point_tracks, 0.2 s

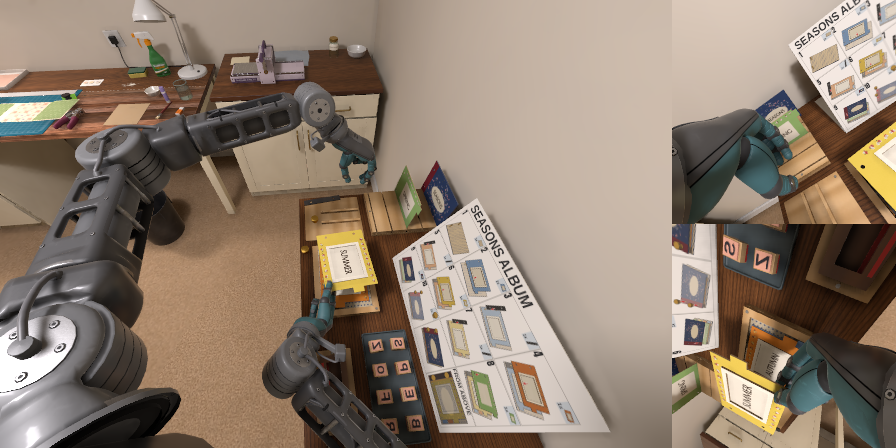R -16 156 629, 19 -78 60, 10 62 78, 0, tips 15 41 124, 22 52 125, 6 51 124, -10 43 55. L 52 -122 682, -4 59 81, -99 5 -9, 22, tips 16 -28 125, 24 -65 125, 7 -66 125, -10 -41 66. Base. Head 48 55. Camera 686, 0 -58 -82
0: (317.1, 337.9, 0.557)
1: (328.0, 284.8, 0.621)
2: (328.9, 288.3, 0.637)
3: (0.015, 0.041, 0.124)
4: (0.022, 0.052, 0.125)
5: (0.006, 0.051, 0.124)
6: (-0.010, 0.043, 0.055)
10: (360.0, 138.4, 0.585)
11: (346.6, 177.2, 0.680)
12: (362.3, 176.6, 0.684)
13: (0.016, -0.028, 0.125)
14: (0.024, -0.065, 0.125)
15: (0.007, -0.066, 0.125)
16: (-0.010, -0.041, 0.066)
base: (0.000, 0.000, 0.000)
head: (0.832, 0.953)

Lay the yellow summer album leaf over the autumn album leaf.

0: (313.9, 340.6, 0.561)
1: (326.3, 288.7, 0.630)
2: (326.6, 292.4, 0.645)
3: (0.018, 0.074, 0.106)
4: (0.020, 0.036, 0.116)
5: (0.005, 0.036, 0.115)
6: (-0.010, 0.043, 0.056)
10: (346.3, 148.3, 0.618)
11: (336.9, 183.9, 0.715)
12: (352.2, 183.3, 0.716)
13: (0.015, -0.028, 0.124)
14: (0.023, -0.066, 0.125)
16: (-0.010, -0.041, 0.065)
